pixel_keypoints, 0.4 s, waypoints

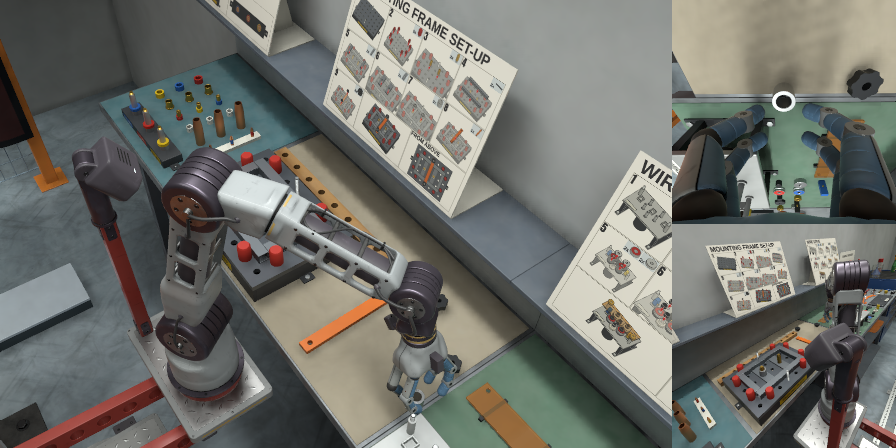R 158 307 1211, 12 79 60, 81 -43 40, 41, tips 18 -28 146, 18 29 146, -18 29 146, -18 -28 146. Base. Camera 1161, 0 -68 -73

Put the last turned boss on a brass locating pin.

R581701523571779520598750522t500500500i500500500m500499500r500500500 B500500500
